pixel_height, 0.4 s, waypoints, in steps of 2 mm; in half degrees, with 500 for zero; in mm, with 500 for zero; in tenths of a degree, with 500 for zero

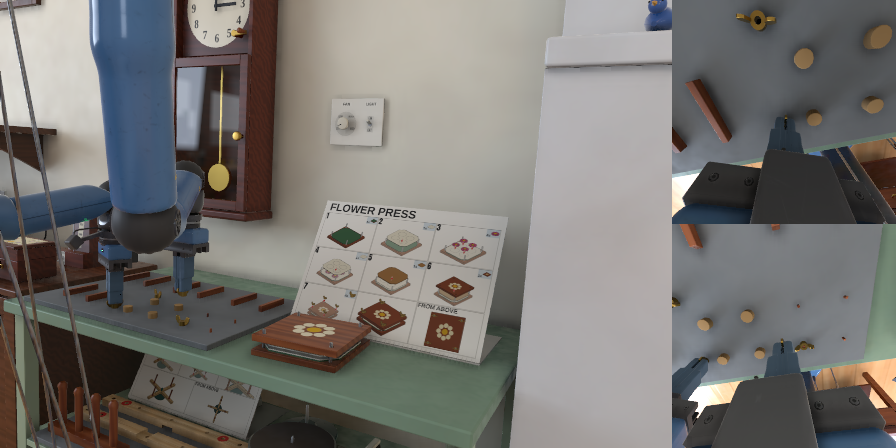R -308 279 1126, 0 100 0, 88 0 -48, 2. L -473 329 1179, 0 100 0, 59 0 -81, 2. Base. Camera 1105, 1 12 99, 100 -5 0

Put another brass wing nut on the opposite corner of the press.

R217283415500478500498 L114275412500489501498 B500500500
